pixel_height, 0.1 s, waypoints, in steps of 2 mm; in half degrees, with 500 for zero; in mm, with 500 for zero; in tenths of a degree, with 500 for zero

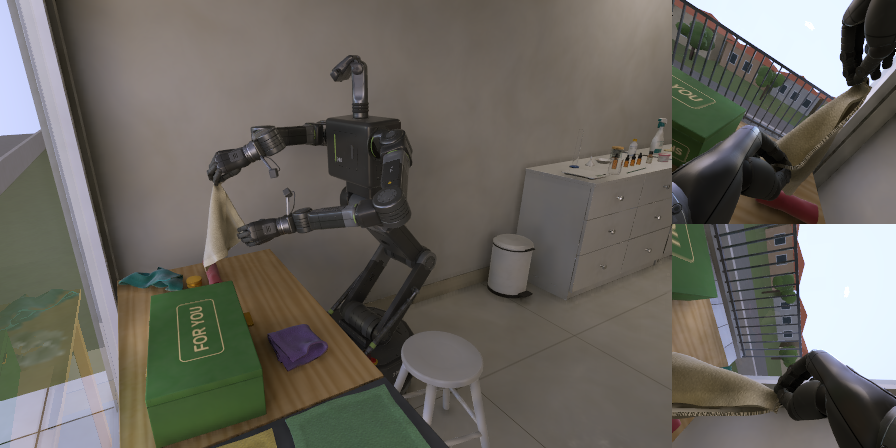R -387 321 1269, -59 68 44, -71 -17 -68, 0, tips 15 50 121, 22 54 125, 3 56 126, -13 49 122, -27 51 109. L -324 493 1269, -75 34 57, 62 7 78, 0, tips 13 -45 121, 18 -56 126, 3 -53 123, -12 -49 122, -27 -51 109. Base. Camera 1419, -1 35 94, 100 1 0

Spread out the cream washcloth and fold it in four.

R219179550490500496500t504518490i498484493m501490495r500501500l500501500 L244229467490507506500t505478489i502518493m501504498r500500500l500499500 B500500500
